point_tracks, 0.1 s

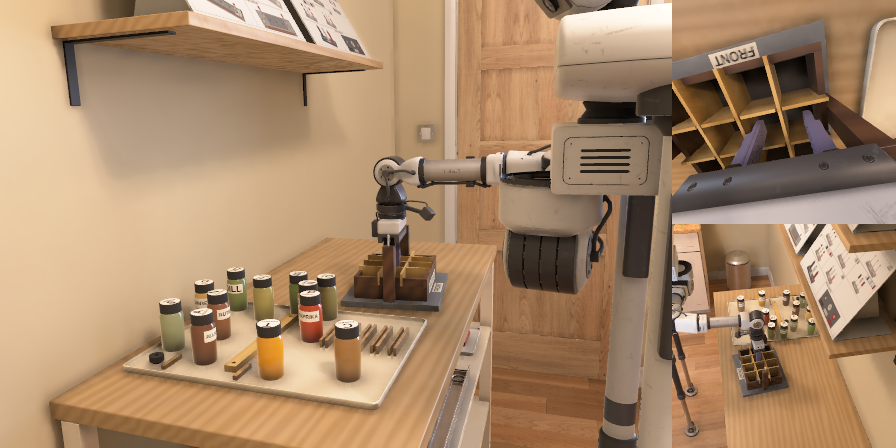R 131 103 1293, 4 98 18, -26 19 -95, 52. Base. Camera 422, -4 -98 -19
0: (391.1, 216.4, 1.271)
1: (395.0, 264.1, 1.327)
2: (389.8, 272.5, 1.259)
base: (0.000, 0.000, 0.000)

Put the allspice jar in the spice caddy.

0: (390.9, 208.9, 1.268)
1: (394.8, 257.0, 1.324)
2: (389.5, 265.0, 1.256)
